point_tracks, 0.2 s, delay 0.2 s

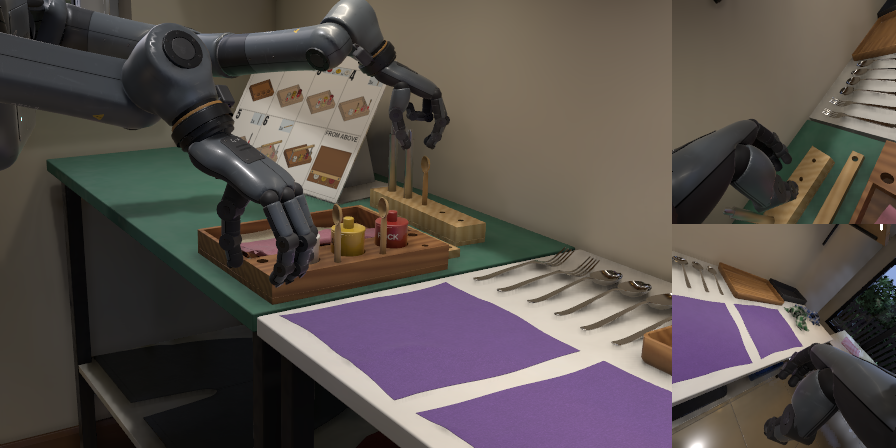R -75 37 944, -1 96 28, 88 15 -45, 55, tips 16 11 124, 27 82 125, 6 83 125, -16 83 121. L 136 -140 1503, 5 95 30, -99 9 -13, 24, tips 17 -27 123, 25 -67 124, 6 -67 124, -13 -40 66. Base. Camera 1264, 2 -96 -29
0: (262.4, 145.5, 0.910)
1: (233.6, 252.9, 0.961)
2: (294.4, 264.8, 0.927)
3: (0.016, 0.011, 0.124)
4: (0.027, 0.082, 0.125)
5: (0.006, 0.083, 0.125)
6: (-0.016, 0.083, 0.121)
10: (415.6, 66.1, 1.467)
11: (404.1, 139.8, 1.500)
12: (429.9, 137.8, 1.506)
13: (0.017, -0.027, 0.123)
14: (0.025, -0.067, 0.124)
15: (0.006, -0.067, 0.124)
16: (-0.013, -0.040, 0.066)
base: (0.000, 0.000, 0.000)

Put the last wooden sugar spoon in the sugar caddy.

0: (262.4, 145.4, 0.910)
1: (233.3, 252.8, 0.961)
2: (294.6, 264.8, 0.927)
4: (0.026, 0.083, 0.125)
6: (-0.015, 0.083, 0.121)
10: (424.5, 68.0, 1.520)
11: (411.6, 137.3, 1.565)
12: (436.1, 135.3, 1.570)
15: (0.006, -0.066, 0.124)
